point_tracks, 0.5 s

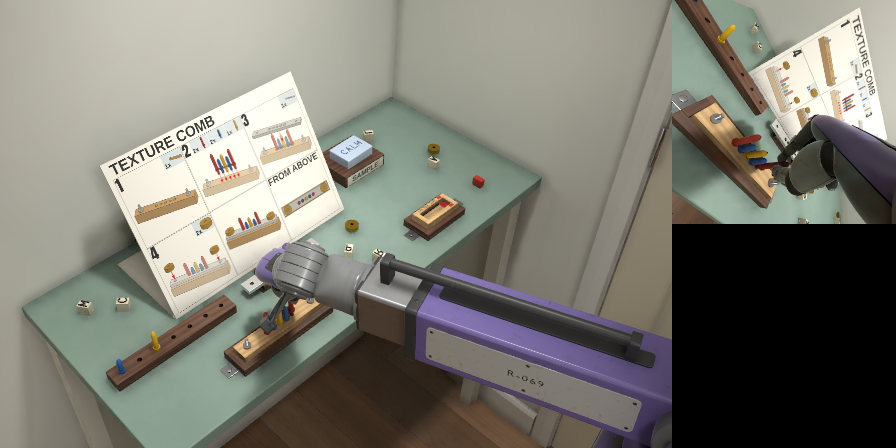R -78 120 1267, 28 49 83, -70 -48 52, 0, tips 16 40 122, 16 60 122, 7 33 75, -8 29 68, -17 31 60. Base. Camera 1030, 0 -74 -68
0: (263.3, 262.1, 1.168)
1: (292.6, 297.1, 1.262)
2: (284.6, 290.8, 1.272)
3: (0.016, 0.040, 0.122)
4: (0.016, 0.060, 0.122)
5: (0.007, 0.033, 0.075)
6: (-0.008, 0.029, 0.068)
7: (-0.017, 0.031, 0.060)
base: (0.000, 0.000, 0.000)

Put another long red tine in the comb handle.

0: (263.9, 266.8, 1.175)
1: (293.1, 301.4, 1.269)
2: (285.0, 295.0, 1.280)
3: (0.016, 0.047, 0.119)
4: (0.016, 0.055, 0.121)
5: (0.007, 0.033, 0.074)
6: (-0.008, 0.029, 0.066)
7: (-0.016, 0.031, 0.060)
